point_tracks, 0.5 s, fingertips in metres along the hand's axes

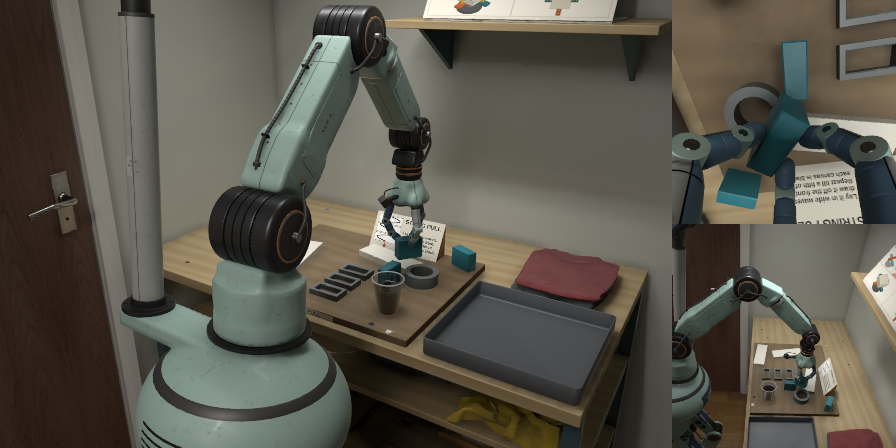R 169 32 1426, 3 93 38, -30 -35 89, 29, tips 0 -26 146, 17 12 145, -17 11 145. Base. Camera 1489, -2 -93 -37
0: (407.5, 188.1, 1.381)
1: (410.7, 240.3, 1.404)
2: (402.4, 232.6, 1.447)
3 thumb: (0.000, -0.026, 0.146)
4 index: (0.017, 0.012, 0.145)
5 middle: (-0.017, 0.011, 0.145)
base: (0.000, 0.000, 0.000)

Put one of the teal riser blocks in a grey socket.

0: (363.7, 187.5, 1.408)
1: (360.8, 237.3, 1.440)
2: (366.5, 232.1, 1.468)
3 thumb: (0.000, -0.020, 0.144)
4 index: (0.016, 0.007, 0.144)
5 middle: (-0.015, 0.008, 0.144)
